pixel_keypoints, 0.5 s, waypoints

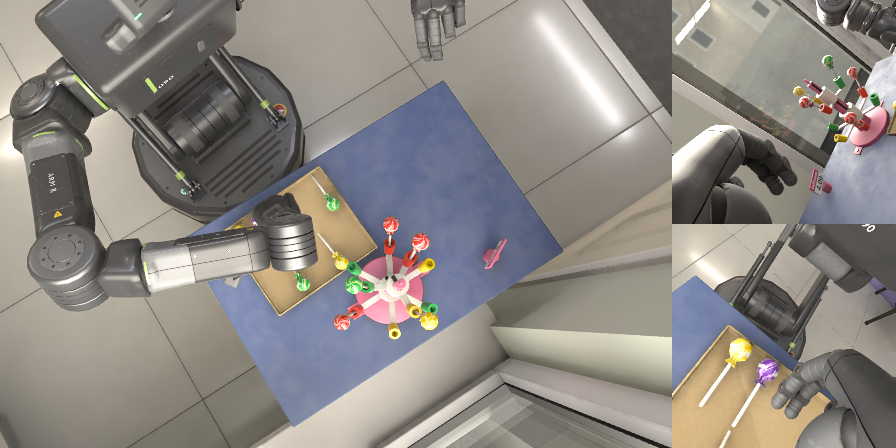R -99 21 1033, 17 34 93, -54 -75 38, 34, tips 15 23 124, 24 71 125, 6 71 125, -10 40 66, -21 39 59. L 153 -287 896, 26 55 79, 8 -83 55, 33, tips 15 -23 124, 24 -71 126, 6 -71 125, -10 -40 66, -21 -39 60. Camera 1899, -1 -16 -99

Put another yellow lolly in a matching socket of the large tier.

R454496505485538505459524502t500500500i500500500m500500500r500500500l499500499 L584135500594211501595246498t500500500i500500500m500500500r500499499l500500500
